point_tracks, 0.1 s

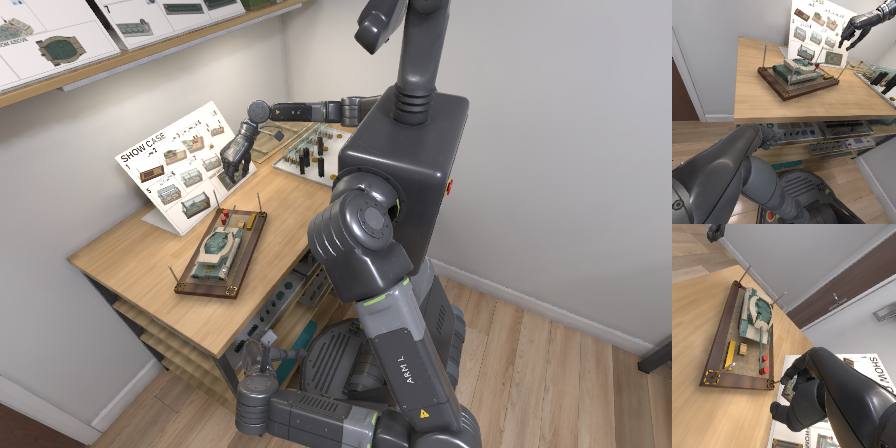R -319 -154 1096, -19 65 74, -56 55 -62, 15, tips 15 26 124, 15 69 125, 7 43 74, -10 40 65, -21 39 59. L -128 282 783, 47 6 88, 86 18 -48, 96, tips 15 12 123, 21 -106 124, 4 -106 125, -13 -107 122, -28 -104 102. Base. Camera 804, 1 -71 -70
0: (236.7, 146.4, 1.007)
1: (241.7, 173.8, 1.107)
2: (233.7, 178.7, 1.085)
3: (0.015, 0.026, 0.124)
4: (0.015, 0.069, 0.125)
5: (0.007, 0.043, 0.074)
6: (-0.010, 0.040, 0.065)
7: (-0.021, 0.039, 0.059)
10: (243.9, 358.0, 0.678)
11: (300.4, 351.9, 0.756)
12: (261.6, 334.7, 0.811)
13: (0.015, 0.012, 0.123)
14: (0.021, -0.106, 0.124)
15: (0.004, -0.106, 0.125)
16: (-0.013, -0.107, 0.122)
17: (-0.028, -0.104, 0.102)
base: (0.000, 0.000, 0.000)

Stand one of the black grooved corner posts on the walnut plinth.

0: (249.0, 139.4, 1.036)
1: (255.0, 167.1, 1.135)
2: (246.3, 171.3, 1.115)
3: (0.015, 0.025, 0.124)
4: (0.015, 0.069, 0.126)
5: (0.006, 0.043, 0.075)
6: (-0.010, 0.041, 0.066)
10: (244.0, 357.9, 0.678)
11: (300.5, 351.8, 0.756)
12: (261.7, 334.5, 0.811)
